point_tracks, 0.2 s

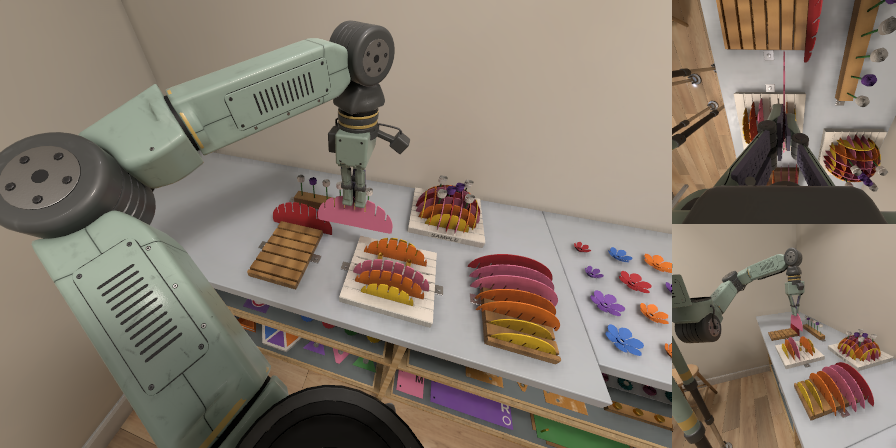R 38 -54 527, 2 72 69, 30 -67 68, 1. Base. Camera 514, 0 -72 -70
0: (356.1, 139.8, 0.444)
1: (352.6, 199.3, 0.520)
2: (355.3, 193.0, 0.534)
base: (0.000, 0.000, 0.000)

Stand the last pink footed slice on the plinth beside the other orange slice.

0: (386.0, 149.3, 0.431)
1: (379.2, 209.0, 0.506)
2: (381.0, 202.7, 0.520)
